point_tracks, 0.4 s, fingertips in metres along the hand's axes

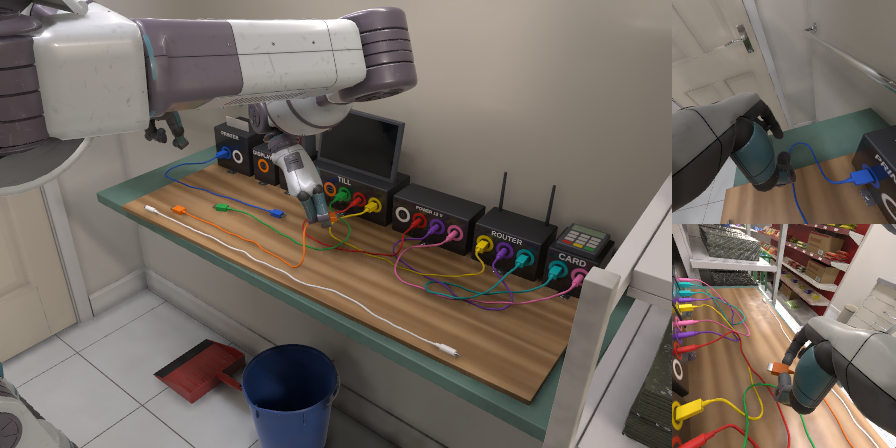R -24 -5 1279, 33 80 50, 11 49 -86, 5, tips 25 39 133, 28 74 136, 9 56 78. L -423 -201 1568, 14 70 70, 84 28 -45, 15, tips 24 -33 133, 26 -83 135, 9 -54 93. Base. Camera 730, 0 -86 -51
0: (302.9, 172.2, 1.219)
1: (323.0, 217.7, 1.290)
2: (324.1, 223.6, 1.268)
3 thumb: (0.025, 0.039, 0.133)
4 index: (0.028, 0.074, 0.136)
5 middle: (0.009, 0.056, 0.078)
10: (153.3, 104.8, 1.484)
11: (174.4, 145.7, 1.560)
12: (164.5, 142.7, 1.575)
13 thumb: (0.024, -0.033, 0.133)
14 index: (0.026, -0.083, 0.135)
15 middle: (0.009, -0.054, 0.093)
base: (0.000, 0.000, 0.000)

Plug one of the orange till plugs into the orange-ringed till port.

0: (292.3, 163.5, 1.261)
1: (310.1, 206.0, 1.339)
2: (313.6, 210.0, 1.323)
3 thumb: (0.028, 0.061, 0.122)
4 index: (0.031, 0.053, 0.123)
5 middle: (0.009, 0.056, 0.079)
10: (153.2, 104.9, 1.484)
11: (174.4, 145.8, 1.559)
12: (164.4, 142.7, 1.575)
14 index: (0.026, -0.082, 0.136)
